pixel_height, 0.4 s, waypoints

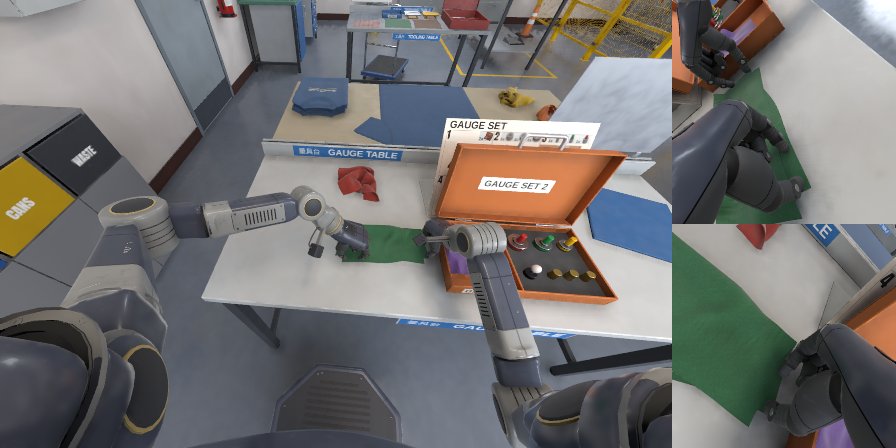R 268 591 371, 1 100 0, 0 0 100, 17, tips 15 24 125, 16 69 126, 6 44 74, -10 40 66, -21 39 60. L 48 591 339, 0 100 1, -100 0 6, 17, tips 16 -24 124, 15 -69 125, 6 -43 74, -10 -40 66, -21 -39 60. Base. Head 5 52. Camera 607, 0 79 61, 100 0 0

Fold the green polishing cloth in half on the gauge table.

R425247012500499500500t500499500i500500500m500501499r500500500l500500500 L352257012500499500499t500500500i500500500m500500500r500500500l500500500 B500500500 E501498
